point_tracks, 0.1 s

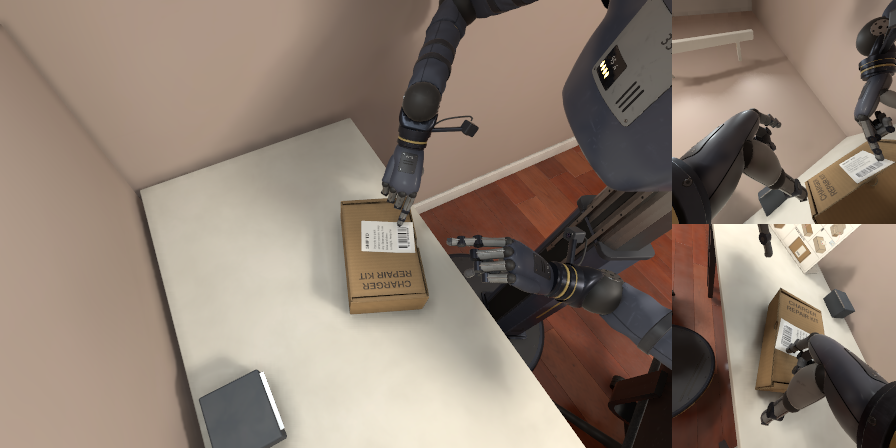R 156 -52 834, 2 46 89, -27 86 -44, 70, tips 15 -12 123, 15 102 125, 7 44 75, -10 40 66, -21 39 60. L 221 60 642, -85 9 53, 49 54 69, 72, tips 15 12 123, 15 -106 124, 6 -44 74, -10 -41 66, -21 -39 60. Base. Camera 776, 0 -52 -85
0: (412.5, 168.5, 0.727)
1: (407.4, 184.0, 0.853)
2: (400.1, 216.8, 0.814)
3: (0.015, -0.012, 0.123)
4: (0.015, 0.102, 0.125)
5: (0.007, 0.044, 0.075)
6: (-0.010, 0.040, 0.066)
7: (-0.021, 0.039, 0.060)
10: (540.0, 254.2, 0.579)
11: (468.0, 269.3, 0.673)
12: (454.8, 244.4, 0.610)
13: (0.015, 0.012, 0.123)
14: (0.015, -0.106, 0.124)
15: (0.006, -0.044, 0.074)
16: (-0.010, -0.041, 0.066)
17: (-0.021, -0.039, 0.060)
base: (0.000, 0.000, 0.000)

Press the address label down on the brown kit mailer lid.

0: (413.2, 167.3, 0.725)
1: (408.3, 182.5, 0.851)
2: (401.3, 213.9, 0.815)
4: (0.016, 0.091, 0.127)
5: (0.006, 0.044, 0.075)
6: (-0.010, 0.040, 0.067)
10: (539.6, 253.9, 0.579)
11: (467.6, 269.1, 0.674)
12: (454.4, 244.1, 0.610)
15: (0.006, -0.043, 0.074)
